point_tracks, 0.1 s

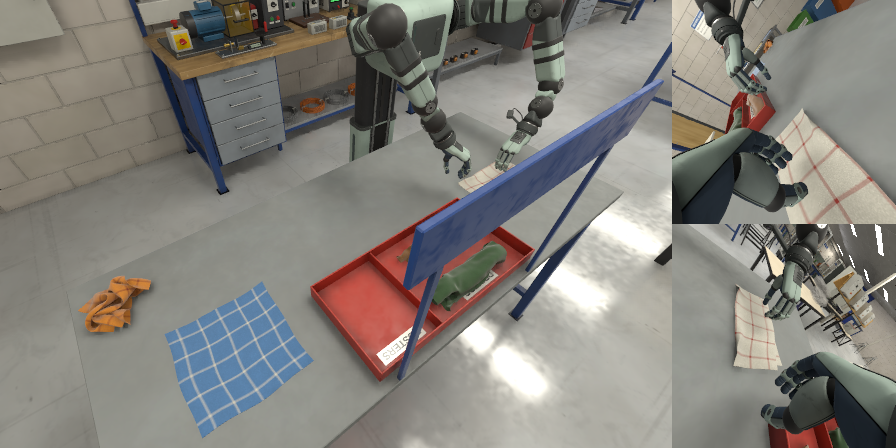R 377 -169 1090, 2 70 71, 98 12 -15, 26, tips 13 20 104, 18 59 105, 4 58 106, -10 59 102. L 572 -207 1172, 1 70 71, 75 -48 46, 30, tips 13 -18 104, 18 -61 105, 4 -61 105, -10 -61 102. Base. Camera 770, -1 -69 -72
0: (462.3, 137.2, 1.004)
1: (445.5, 169.5, 1.093)
2: (460.4, 171.0, 1.086)
3: (0.013, 0.020, 0.104)
4: (0.018, 0.059, 0.105)
5: (0.004, 0.058, 0.106)
6: (-0.010, 0.059, 0.102)
10: (514.1, 131.6, 1.086)
11: (505.2, 159.9, 1.183)
12: (497.6, 165.7, 1.160)
13: (0.013, -0.018, 0.104)
14: (0.018, -0.061, 0.105)
15: (0.004, -0.061, 0.105)
16: (-0.010, -0.061, 0.102)
base: (0.000, 0.000, 0.000)

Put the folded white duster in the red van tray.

0: (461.1, 137.6, 1.000)
1: (443.9, 170.1, 1.088)
2: (458.6, 171.1, 1.084)
4: (0.018, 0.060, 0.105)
10: (513.3, 133.6, 1.082)
11: (505.0, 162.0, 1.178)
12: (496.0, 167.1, 1.159)
